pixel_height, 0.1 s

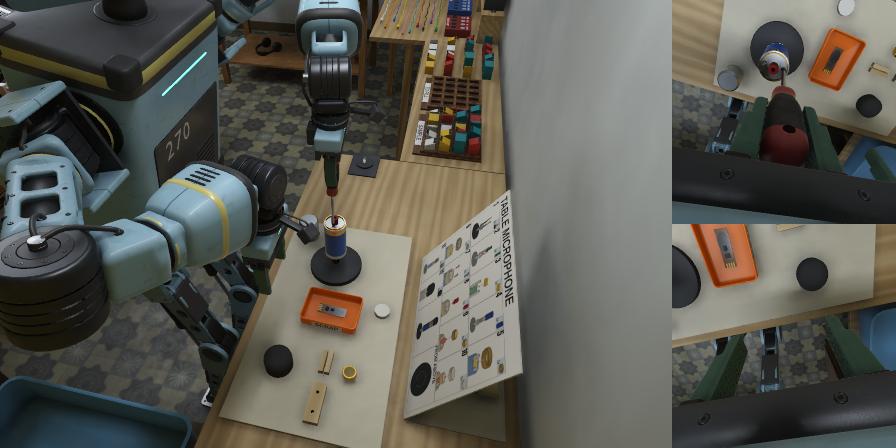R -127 637 515, 0 100 -1, -22 -1 -98, 74. L -16 568 706, 0 100 0, -13 0 -99, 31. Base. Camera 889, -1 71 70, 100 2 0

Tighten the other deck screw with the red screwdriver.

R272269251500500500500 L332174320499556500469 B500500500
